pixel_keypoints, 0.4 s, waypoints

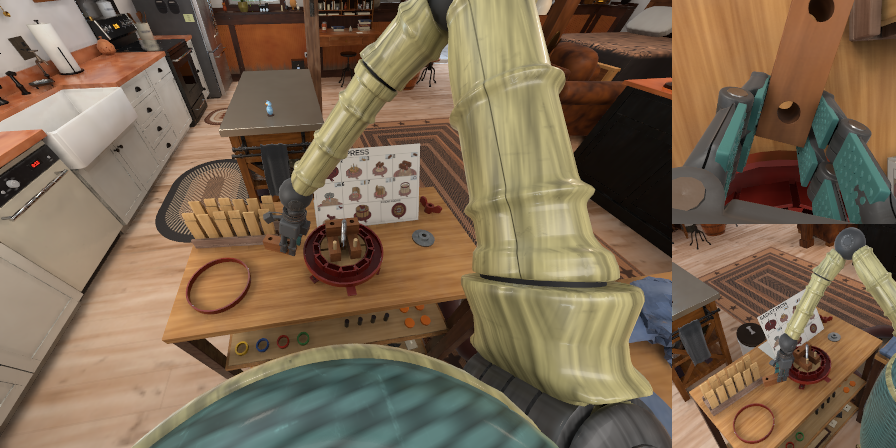R -149 68 786, -20 63 75, 27 -70 66, 33. Base. Camera 704, 0 -69 -72

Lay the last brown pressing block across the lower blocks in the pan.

R482462371475509395475502370 B500500500
